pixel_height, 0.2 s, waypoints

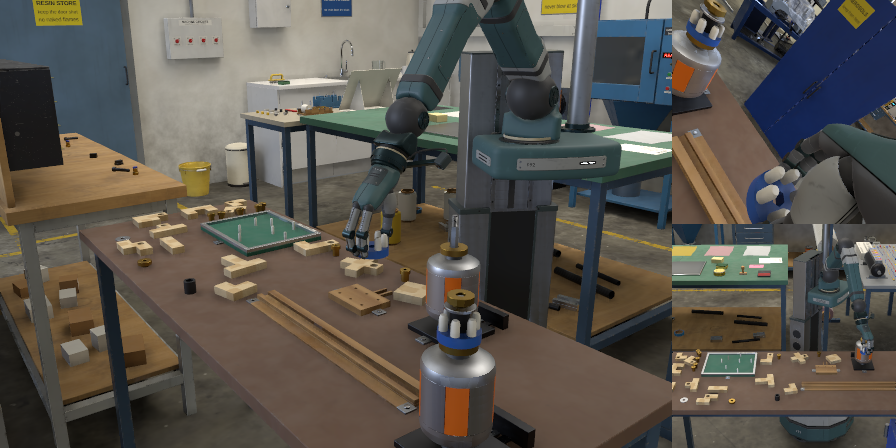R 57 360 1043, -3 100 1, -64 -1 -77, 51, tips 15 12 124, 21 78 125, 4 78 125. Base. Camera 569, -1 29 96, 100 2 0

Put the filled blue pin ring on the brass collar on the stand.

R394225236501496499486t501519497i499487498m500492499 B500500500
